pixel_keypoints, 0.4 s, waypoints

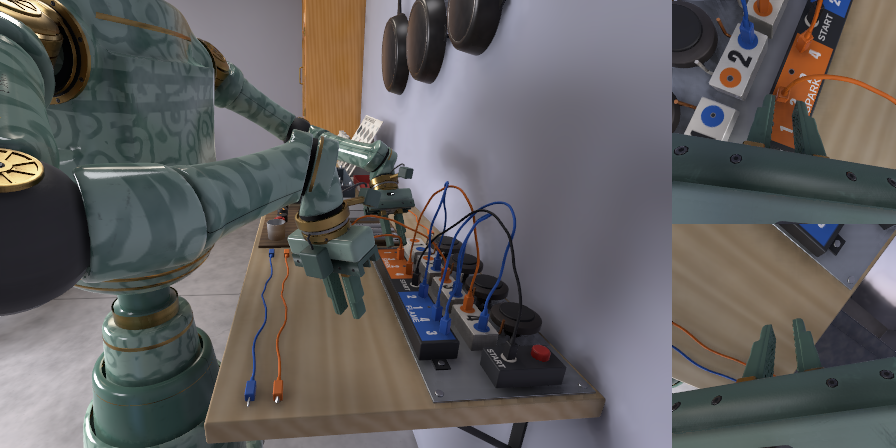R 18 116 525, 25 89 39, 79 5 -62, 21. L 137 39 842, 16 94 -29, -96 8 -27, 21. Base. Camera 1214, 3 -94 -34

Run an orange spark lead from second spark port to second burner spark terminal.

R456526505455655433482659447 L526415503525490534541489532 B500500500
